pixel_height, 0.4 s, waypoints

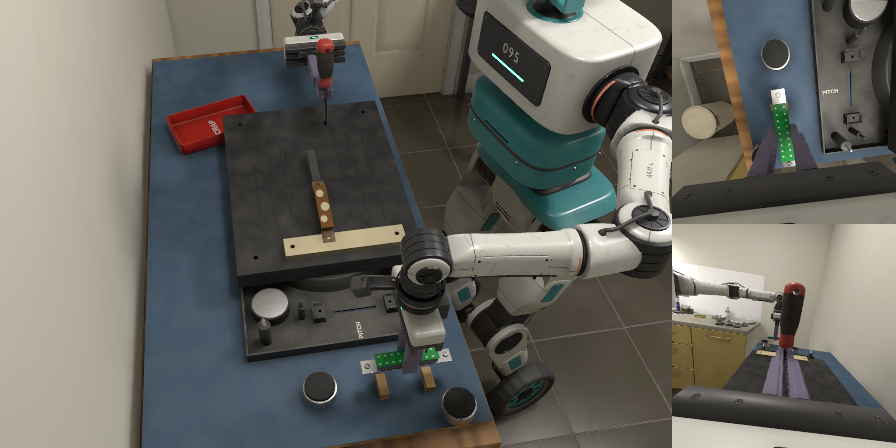R -17 795 1089, 17 6 -98, -99 0 -17, 5. L 123 924 551, 0 100 0, -17 0 98, 23. Base. Camera 1020, 1 74 67, 100 -1 0

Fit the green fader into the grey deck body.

R324090225500500500495 L361288105500500500493 B500500500
